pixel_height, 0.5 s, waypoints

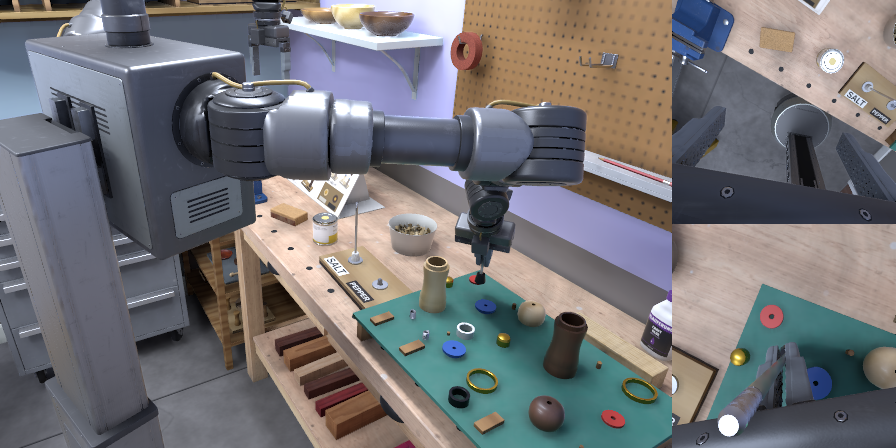R 325 573 957, 19 90 38, 90 0 -45, 6. L -170 257 1373, 0 100 0, 72 0 -69, 110. Base. Camera 725, 0 45 89, 100 -1 0

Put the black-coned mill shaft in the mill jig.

R395247138499482500495 L269073468 B500500500
